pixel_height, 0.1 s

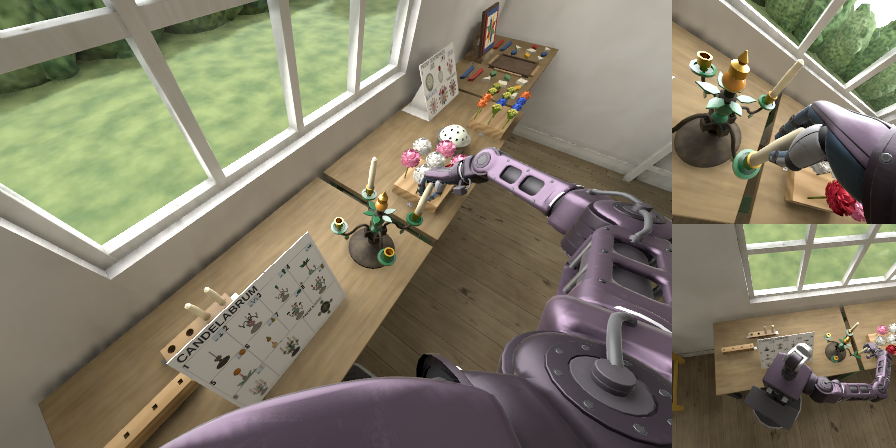R 270 541 483, -7 100 -3, -61 -2 79, 14, tips 13 25 105, 18 53 106, 3 51 105, -8 34 56, -18 33 50. Base. Camera 833, 0 82 57, 100 0 0

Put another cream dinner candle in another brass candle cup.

R425195286500500500487t500511497i500497499m501494497r500500500l500500500 B500500500
